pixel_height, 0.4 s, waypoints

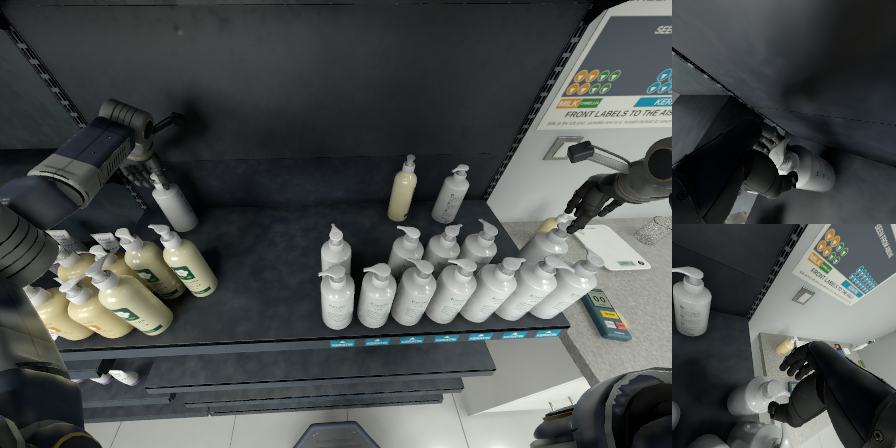R 501 374 372, 0 100 0, 57 0 82, 49, tips 15 15 124, 21 79 125, 4 79 125, -12 78 121, -28 80 109. L -487 424 564, 1 100 1, 80 0 -60, 31, tips 15 -24 124, 21 -70 126, 4 -69 126, -13 -69 122, -27 -70 109. Base. Camera 594, 0 72 69, 100 0 0

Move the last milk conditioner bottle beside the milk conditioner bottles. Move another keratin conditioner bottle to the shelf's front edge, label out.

R573217221500500500499t500499500i500500500m500501500r500500500l500500500 L160182168499500501481t502475493i499517496m501508498r500508500l500507500 B500500500
